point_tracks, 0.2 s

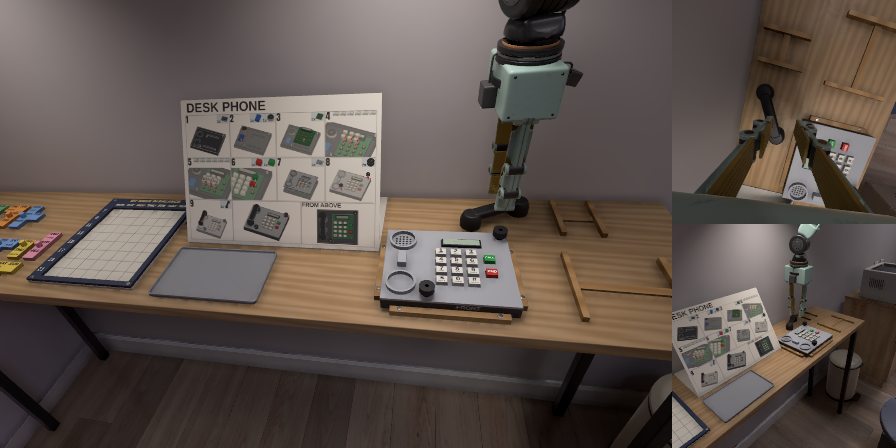R 311 -63 727, 11 78 62, -8 63 -77, 44. Camera 520, -11 -79 -61
0: (512.3, 130.1, 0.652)
1: (496.9, 180.0, 0.751)
2: (505.4, 199.1, 0.702)

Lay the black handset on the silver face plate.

0: (511.7, 127.6, 0.664)
1: (493.4, 176.6, 0.764)
2: (507.3, 195.1, 0.715)
